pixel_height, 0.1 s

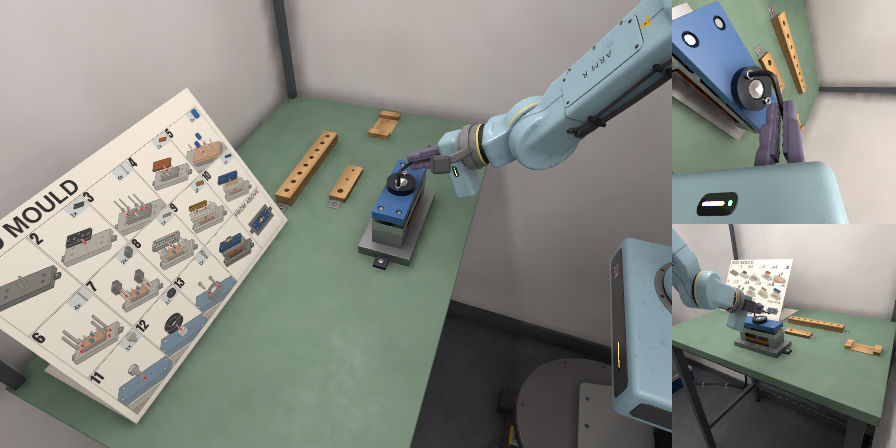R 110 420 556, -78 48 40, -37 -87 32, 4. Camera 570, -5 71 70, 100 6 0

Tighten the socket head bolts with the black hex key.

R416160149500505500496
